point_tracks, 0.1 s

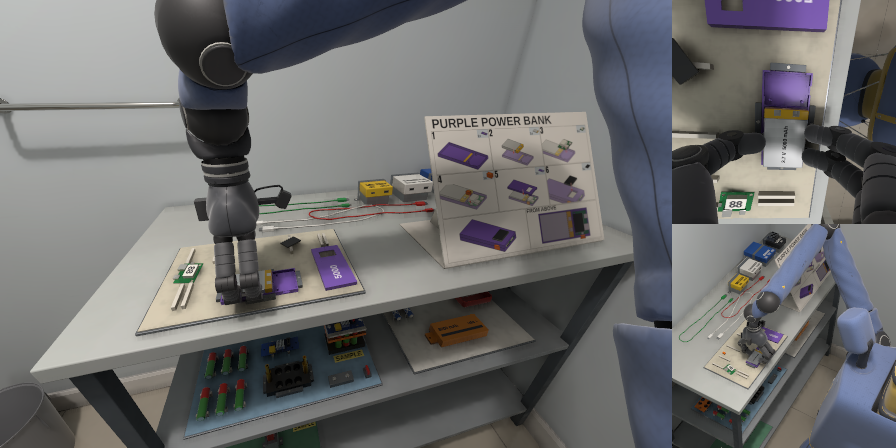R -151 98 433, 0 90 43, 24 42 -88, 43, tips 0 -33 159, 15 33 160, -15 33 160. Base. Head -14 28. Camera 314, 0 -88 -47
0: (234.7, 216.3, 0.381)
1: (248.0, 269.8, 0.461)
2: (245.7, 292.5, 0.405)
3: (0.000, -0.033, 0.159)
4: (0.015, 0.033, 0.160)
5: (-0.015, 0.033, 0.160)
base: (0.000, 0.000, 0.000)
head: (-0.244, 0.488)

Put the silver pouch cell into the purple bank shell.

0: (235.1, 218.7, 0.383)
1: (247.9, 273.9, 0.456)
2: (246.2, 291.4, 0.414)
3: (0.000, -0.026, 0.157)
4: (0.015, 0.028, 0.159)
5: (-0.015, 0.027, 0.159)
